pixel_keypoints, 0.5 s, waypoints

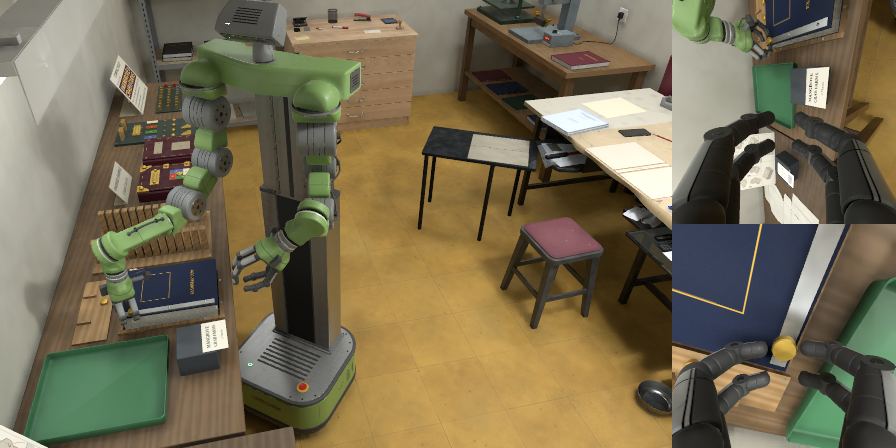R -629 275 1620, -4 83 56, 54 49 -68, 31, tips 19 -23 131, 18 24 131, -18 23 130, -18 -23 131. L -242 143 1397, -73 63 29, 66 53 53, 20, tips 18 18 147, 18 -18 146, -18 -18 146, -18 18 147. Base. Camera 1208, -1 -81 -58

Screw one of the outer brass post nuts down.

R286591497288635489300639503t500500500i500500500m500500500r500500499 L438539500411585499401576501t500500500i500501501m500501501r500500500 B500500500
